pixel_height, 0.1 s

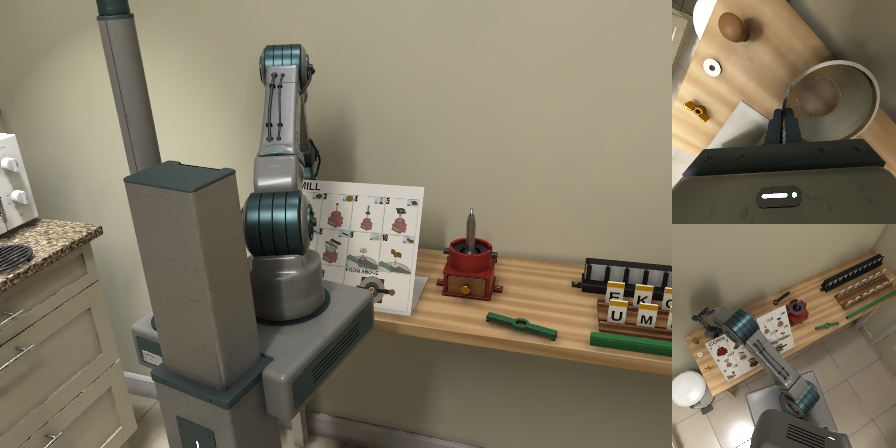R -122 652 1488, -1 100 0, 91 1 42, 4. Base. Camera 727, -3 39 92, 100 6 0

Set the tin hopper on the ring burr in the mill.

R306218113500500500496 B500500500
